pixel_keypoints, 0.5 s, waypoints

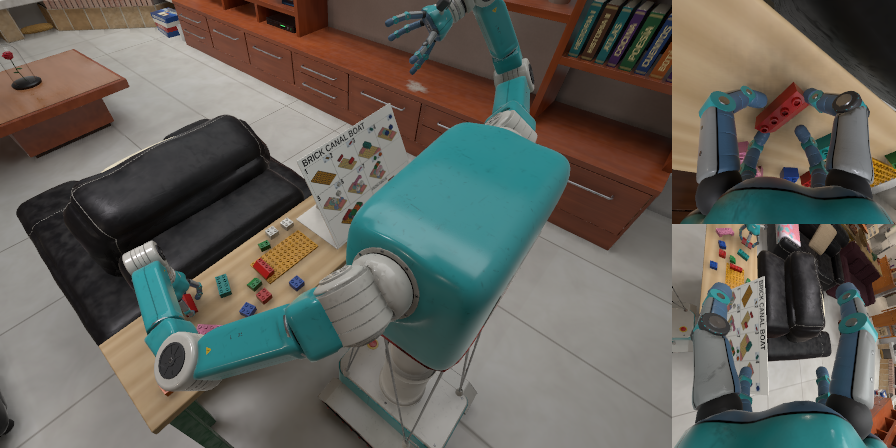R 166 -440 873, -81 53 27, -24 -71 66, 126, tips 0 -73 123, 72 0 123, 0 72 123, -72 0 123. L -404 212 946, 10 61 78, -56 -61 55, 57, tips 0 36 123, 32 0 119, 0 -34 123, -28 0 123. Base. Camera 858, -2 -67 -74

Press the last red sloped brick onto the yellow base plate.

R607187500r500500500 L327578484346598482353624490t500472489i501500501m500539480r498500500 B500500500
